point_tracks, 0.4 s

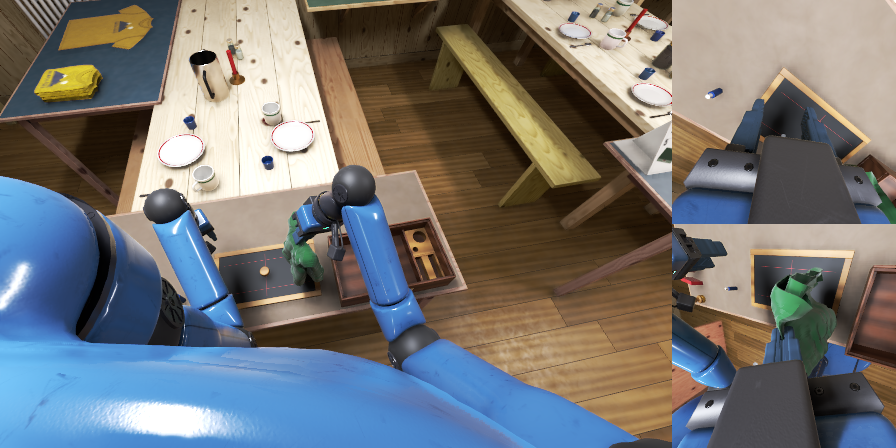R -82 30 658, -50 42 76, 79 -13 60, 4. L -367 48 782, -11 37 92, 79 -53 31, 50. Base. Camera 867, 0 -51 -86
0: (324.1, 212.8, 0.568)
1: (294.9, 236.8, 0.651)
2: (303.8, 235.2, 0.665)
10: (184.7, 224.4, 0.672)
11: (212.9, 233.5, 0.793)
12: (189.1, 247.5, 0.772)
base: (0.000, 0.000, 0.000)

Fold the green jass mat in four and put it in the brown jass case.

0: (326.2, 214.1, 0.574)
1: (297.2, 238.5, 0.657)
2: (306.4, 236.9, 0.672)
10: (181.7, 225.2, 0.672)
11: (209.2, 234.4, 0.793)
12: (187.0, 248.2, 0.772)
